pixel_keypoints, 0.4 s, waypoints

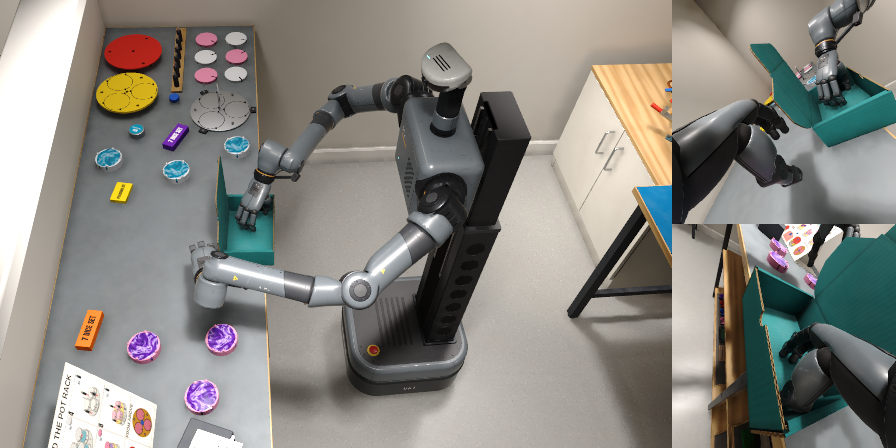R -243 -14 1952, -6 62 78, -54 64 -55, 58, tips 16 8 123, 27 82 124, 6 83 124, -16 84 121. L -344 115 1716, -17 28 94, 27 94 -23, 57, tips 17 -10 124, 27 -83 125, 6 -84 124, -16 -84 121. Base. Camera 2408, 5 -62 -79

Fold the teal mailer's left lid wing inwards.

R420459507429486505415507508t501503501i500501500m500501500r500500500 L392541510395576509389536509t500500500i500500500m500500500r500500500
